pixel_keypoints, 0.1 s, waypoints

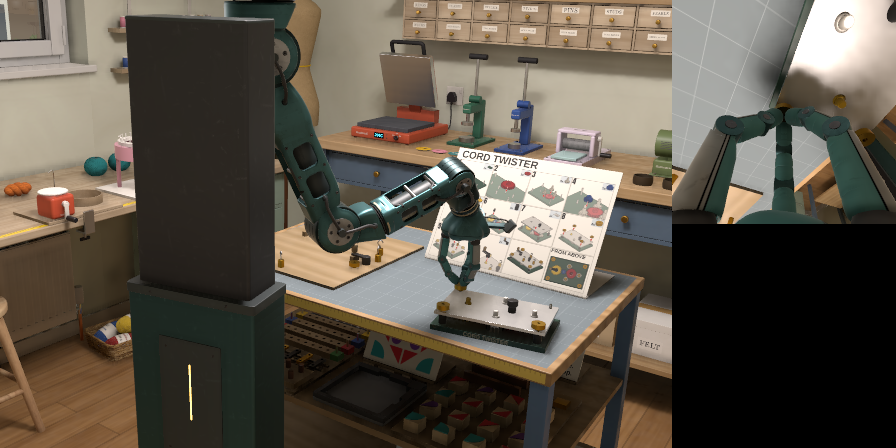R 266 114 1635, -3 96 29, -59 21 -78, 4, tips 0 -10 152, 9 5 152, -9 5 152. Base. Camera 651, 2 -96 -29

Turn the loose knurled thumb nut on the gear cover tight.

R628492499626570501621577497t500500501i500500499m500500500 B500500500
